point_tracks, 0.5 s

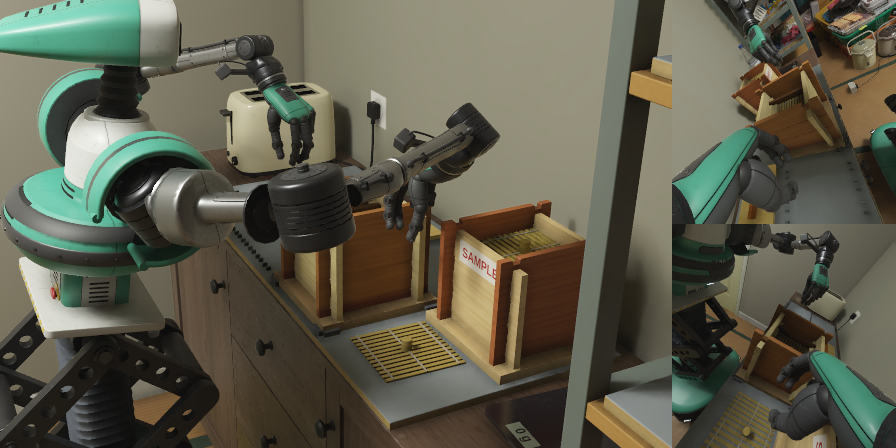R 109 6 1473, -17 93 33, -42 -37 83, 37, tips 15 21 124, 24 73 126, 6 73 125, -10 40 66, -22 39 59. L -94 -135 1800, 0 91 41, -73 -28 62, 27, tips 15 -26 125, 24 -67 126, 6 -68 126, -10 -40 66, -21 -39 59. Base. Camera 842, 0 -91 -41
0: (417.4, 155.5, 1.433)
1: (411.3, 233.2, 1.449)
2: (394.2, 220.0, 1.496)
3: (0.015, 0.021, 0.124)
4: (0.024, 0.073, 0.126)
5: (0.006, 0.073, 0.125)
6: (-0.010, 0.040, 0.066)
7: (-0.022, 0.039, 0.059)
10: (286.3, 95.2, 1.751)
11: (279.1, 151.6, 1.814)
12: (295.7, 157.1, 1.785)
13: (0.015, -0.026, 0.125)
14: (0.024, -0.067, 0.126)
15: (0.006, -0.068, 0.126)
16: (-0.010, -0.040, 0.066)
17: (-0.021, -0.039, 0.059)
base: (0.000, 0.000, 0.000)

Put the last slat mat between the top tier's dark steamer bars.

0: (412.0, 228.6, 1.448)
1: (414.9, 303.5, 1.472)
2: (398.9, 288.1, 1.519)
4: (0.024, 0.073, 0.125)
6: (-0.010, 0.040, 0.065)
7: (-0.021, 0.039, 0.059)
10: (286.2, 95.2, 1.751)
11: (279.0, 151.5, 1.815)
12: (295.7, 157.1, 1.785)
13: (0.015, -0.025, 0.125)
14: (0.023, -0.067, 0.126)
15: (0.006, -0.068, 0.125)
